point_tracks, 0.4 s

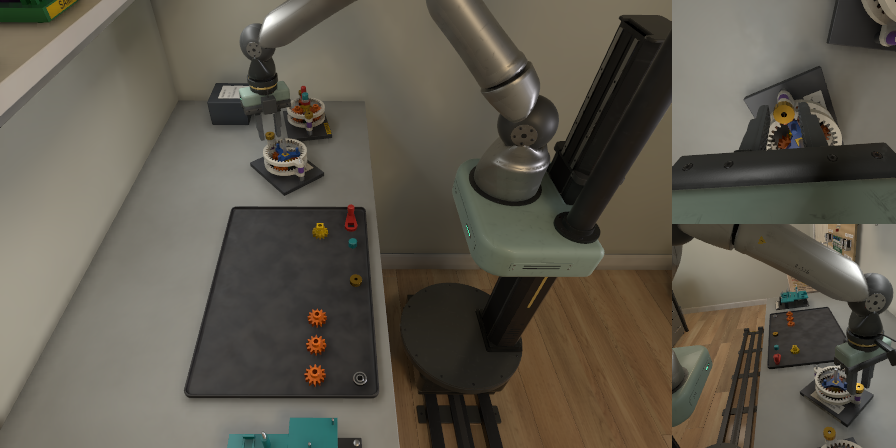R -167 -230 1046, 0 71 71, 93 -26 26, 32. Base. Camera 662, 1 -71 -71
0: (262.9, 87.3, 0.961)
1: (258.8, 134.1, 1.039)
2: (278.6, 129.9, 1.053)
base: (0.000, 0.000, 0.000)

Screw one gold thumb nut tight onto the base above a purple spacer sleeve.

0: (263.3, 87.3, 0.961)
1: (262.8, 136.9, 1.030)
2: (274.6, 127.1, 1.062)
